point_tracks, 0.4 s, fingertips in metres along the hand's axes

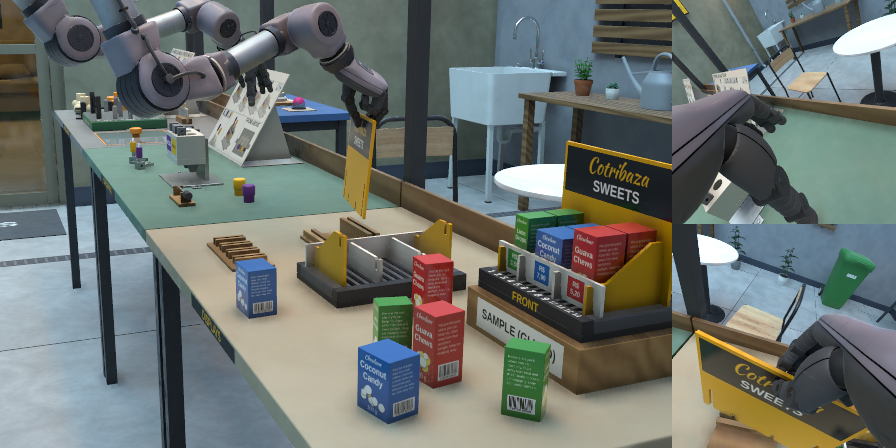R 49 -196 1630, -6 85 53, 98 -6 21, 0, tips 16 41 122, 21 56 125, 5 55 124, -12 42 56, -28 39 52. L -184 -309 2029, 19 91 37, -21 40 -89, 96, tips 15 12 123, 26 -105 124, 5 -106 125, -16 -106 122, -40 -102 103. Base. Camera 460, 1 -97 -25
0: (366.0, 61.3, 1.566)
1: (355.7, 120.8, 1.627)
2: (365.8, 120.5, 1.632)
3 thumb: (0.016, 0.041, 0.122)
4 index: (0.021, 0.056, 0.125)
5 middle: (0.005, 0.055, 0.124)
6 ring: (-0.012, 0.042, 0.056)
7 little: (-0.028, 0.039, 0.052)
10: (246.5, 44.0, 1.984)
11: (250.4, 100.4, 1.977)
12: (264.8, 87.3, 2.080)
13 thumb: (0.015, 0.012, 0.123)
14 index: (0.026, -0.105, 0.124)
15 middle: (0.005, -0.106, 0.125)
16 ring: (-0.016, -0.106, 0.122)
17 little: (-0.040, -0.102, 0.103)
base: (0.000, 0.000, 0.000)

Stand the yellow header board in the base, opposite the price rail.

0: (362.1, 52.0, 1.545)
1: (358.4, 112.5, 1.609)
2: (369.0, 112.4, 1.608)
3 thumb: (0.018, 0.062, 0.113)
4 index: (0.020, 0.045, 0.120)
5 middle: (0.005, 0.044, 0.119)
6 ring: (-0.012, 0.042, 0.057)
7 little: (-0.027, 0.039, 0.052)
10: (246.6, 44.0, 1.984)
11: (250.5, 100.3, 1.977)
12: (265.0, 87.3, 2.080)
